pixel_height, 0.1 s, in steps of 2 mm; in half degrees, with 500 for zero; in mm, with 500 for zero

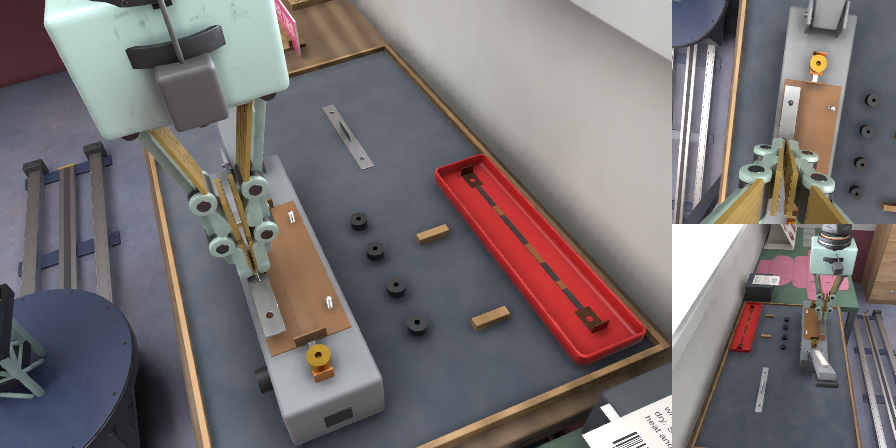R -117 347 311, 0 100 0, 94 0 34, 2. Camera 1245, -8 72 69, 99 11 0

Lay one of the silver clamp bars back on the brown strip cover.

R247250446500500500498
